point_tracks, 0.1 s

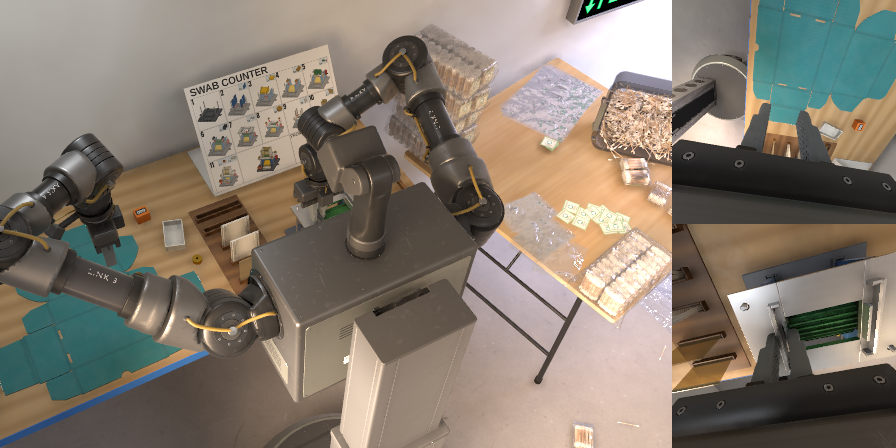R -45 -25 1881, -4 63 77, 87 -36 34, 13. L -460 59 1541, -5 64 77, -46 -70 55, 32. Base. Camera 1557, 5 -64 -77
0: (317.7, 180.0, 1.788)
1: (310.8, 215.4, 1.875)
2: (322.4, 210.7, 1.886)
10: (95.5, 213.4, 1.449)
11: (102.8, 242.8, 1.555)
12: (110.5, 261.5, 1.526)
base: (0.000, 0.000, 0.000)

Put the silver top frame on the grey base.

0: (317.4, 180.8, 1.790)
1: (312.9, 215.1, 1.880)
2: (320.1, 212.2, 1.886)
10: (95.7, 213.4, 1.449)
11: (103.0, 242.8, 1.555)
12: (110.7, 261.4, 1.526)
base: (0.000, 0.000, 0.001)
